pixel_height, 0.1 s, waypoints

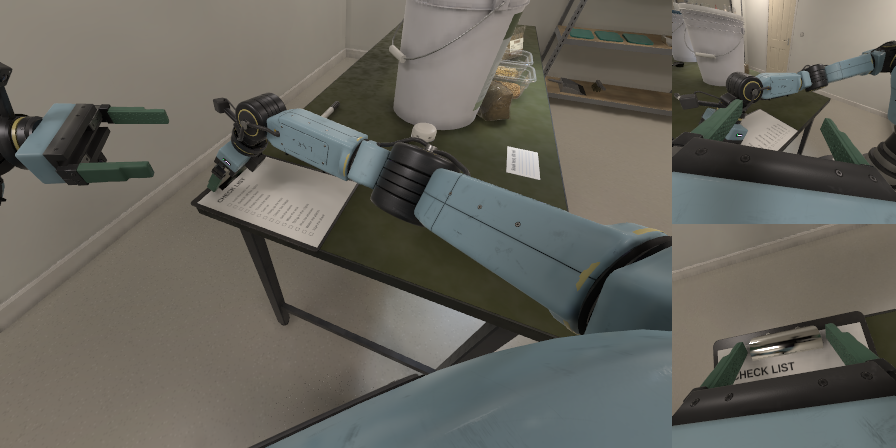R -252 396 519, -57 78 26, 41 0 91, 110. L -263 207 340, 97 10 20, 19 10 -98, 110. Camera 419, 0 75 66, 100 0 0

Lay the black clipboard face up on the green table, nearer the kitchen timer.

R229170023500500500475 L149139213
